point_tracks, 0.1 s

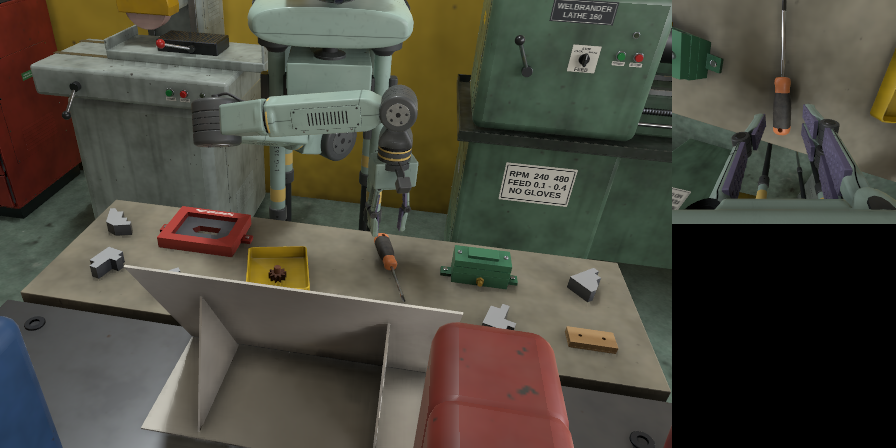R 105 -3 1139, -3 84 54, -98 7 -17, 47. Base. Camera 1594, 3 -84 -54
0: (391.6, 169.2, 1.075)
1: (402.1, 220.7, 1.145)
2: (370.6, 222.9, 1.134)
base: (0.000, 0.000, 0.000)

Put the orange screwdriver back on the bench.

0: (389.9, 145.9, 1.068)
1: (410.0, 198.5, 1.142)
2: (359.2, 201.7, 1.124)
